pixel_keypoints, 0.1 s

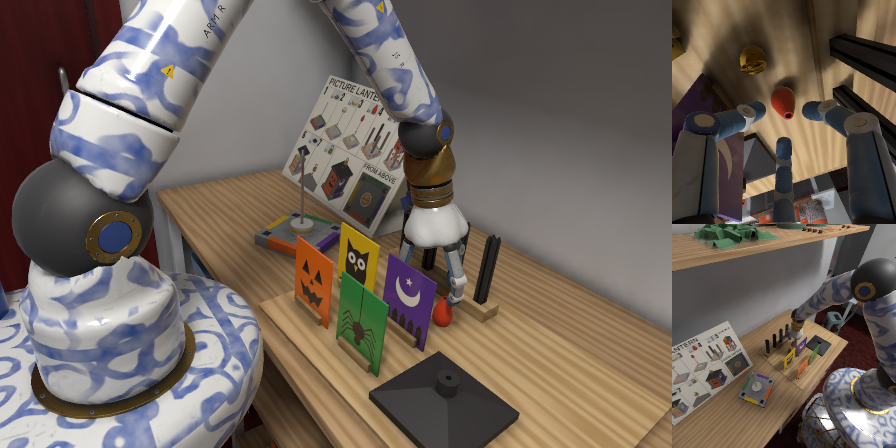R 166 100 733, 18 90 40, 96 -7 -26, 43, tips 0 -30 147, 25 15 147, -25 15 147. Base. Camera 496, 5 -89 -46

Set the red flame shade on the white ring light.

R597498507583602506626599505t500501500i500500500m500500500 B500500500
